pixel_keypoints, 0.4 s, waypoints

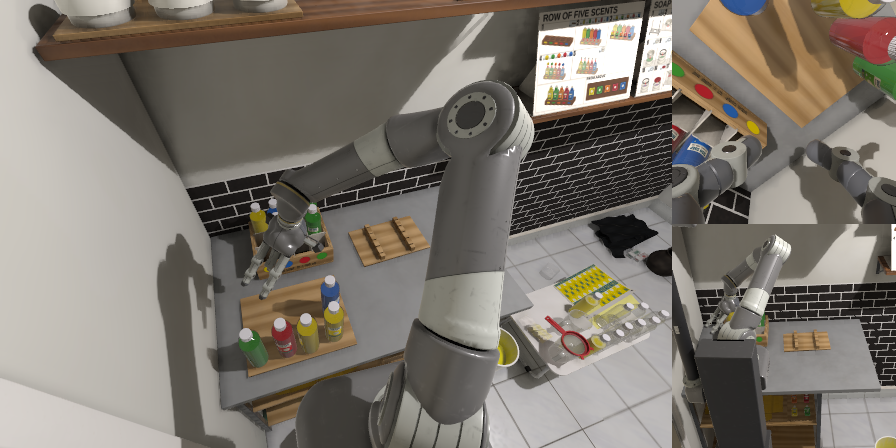R -154 99 893, -23 61 76, -49 60 -63, 40, tips 0 -33 176, 30 125 157, 0 31 178, -30 122 160. Base. Camera 1028, 0 -65 -76

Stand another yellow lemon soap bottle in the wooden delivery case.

R469581401472602414458631403t500500500i500500500m500500500r500504496 B500500500
